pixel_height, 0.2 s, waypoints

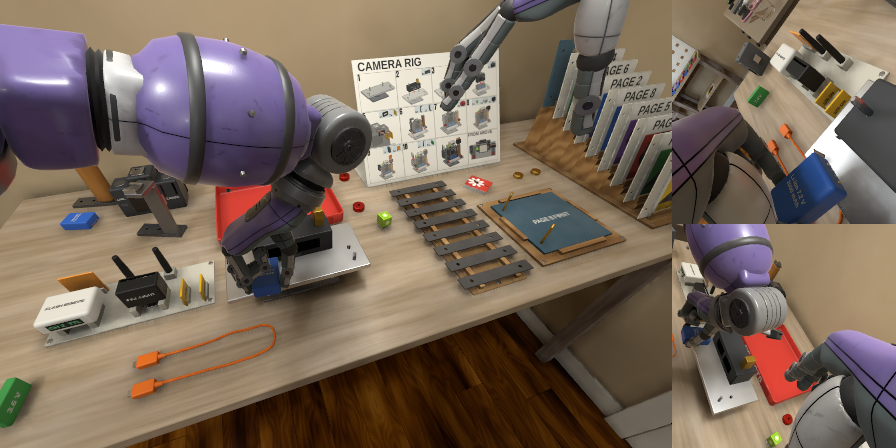R 171 105 278, 0 100 0, -85 0 53, 96, tips 15 -12 123, 21 106 124, 4 106 125, -13 107 122. L -99 330 234, 6 96 -27, 98 0 20, 20, tips 15 -22 124, 15 -69 125, 7 -45 63, -10 -43 56. Base. Head -18 43. Camera 435, 0 68 73, 100 0 0

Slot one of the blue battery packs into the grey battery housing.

R510108330500500500500 L283276092500488500485t501482496i503519495m500500500r500500500 B500500500
